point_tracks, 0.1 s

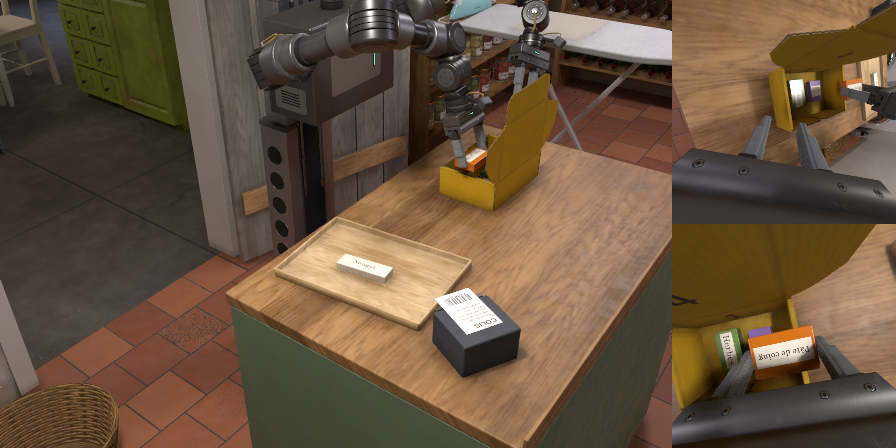R 337 -169 1714, 29 90 32, -65 43 -63, 83. L 505 -353 1872, -16 99 -1, -83 -14 -54, 36. Base. Camera 920, -4 -84 -54
0: (460.4, 108.1, 1.676)
1: (482.4, 147.1, 1.746)
2: (460.6, 162.4, 1.682)
10: (529.5, 48.0, 1.873)
11: (515.4, 89.4, 1.857)
12: (529.8, 94.4, 1.887)
base: (0.000, 0.000, 0.000)

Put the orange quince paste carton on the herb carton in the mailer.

0: (473.2, 102.5, 1.712)
1: (494.1, 141.1, 1.781)
2: (473.9, 155.5, 1.718)
10: (529.3, 47.9, 1.873)
11: (515.1, 89.4, 1.857)
12: (529.6, 94.4, 1.887)
